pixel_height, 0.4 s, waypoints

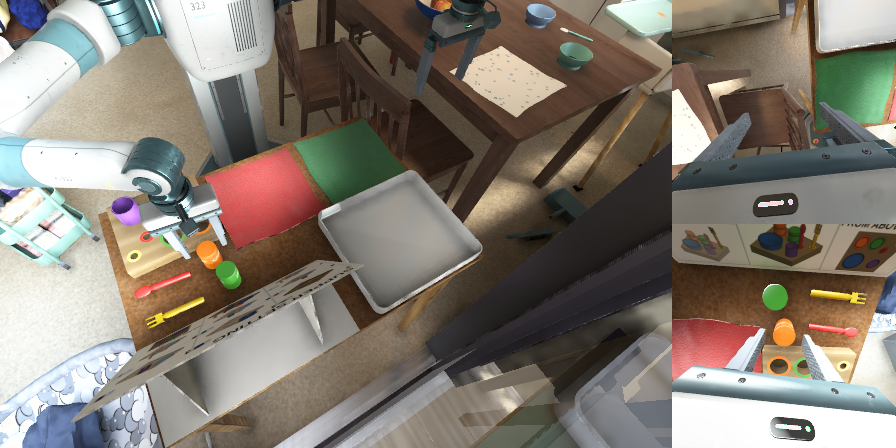R -259 668 346, 0 100 0, -90 0 -43, 69. L 294 541 771, 0 100 0, -86 0 -51, 128. Base. Camera 750, 4 85 52, 100 -5 0

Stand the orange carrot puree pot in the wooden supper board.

R206250055 L439080209500500500500
